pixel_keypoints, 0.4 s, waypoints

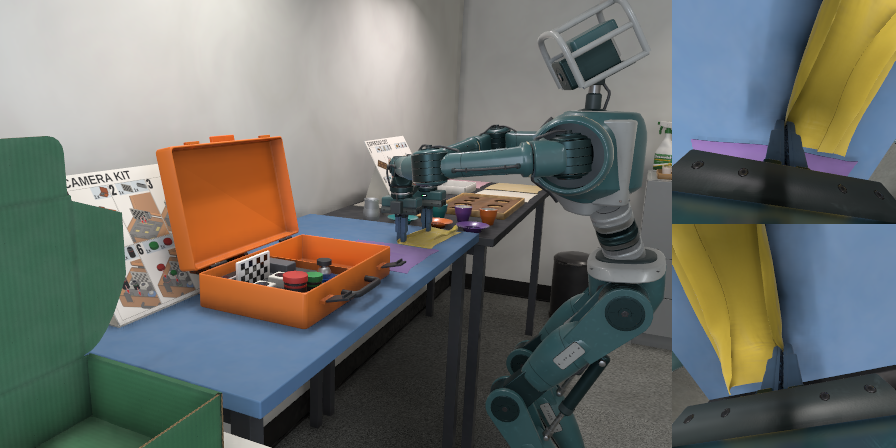R 288 11 1867, 2 98 21, -87 -9 49, 2. L 193 40 1727, 2 98 19, 86 8 -50, 2. Base. Camera 417, 1 -98 -21

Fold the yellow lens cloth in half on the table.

R590442499594498496586497499 L565452497571512496561511498 B500500500
